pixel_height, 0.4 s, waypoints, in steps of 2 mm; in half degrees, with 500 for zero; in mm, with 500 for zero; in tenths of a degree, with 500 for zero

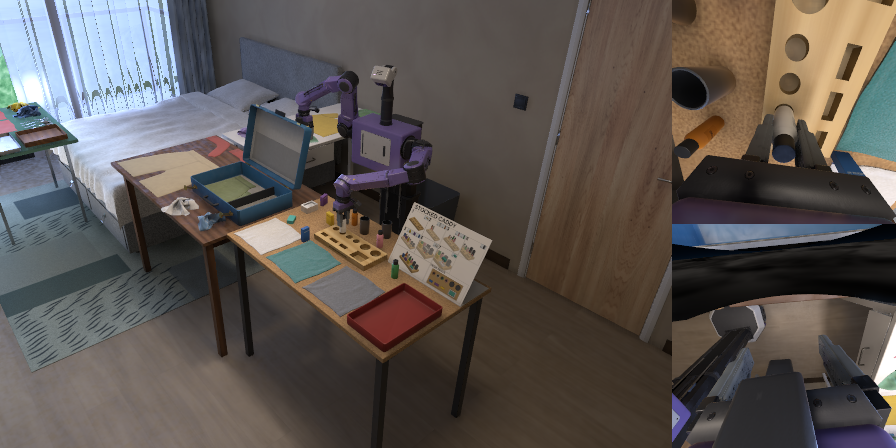R -173 1095 2841, 0 100 0, -72 0 69, 94. L 43 1296 2198, 0 100 0, -77 0 -64, 31. Base. Camera 2207, 0 51 86, 100 -1 0

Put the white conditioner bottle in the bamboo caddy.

R304134556 L342223453500499500498 B500500500
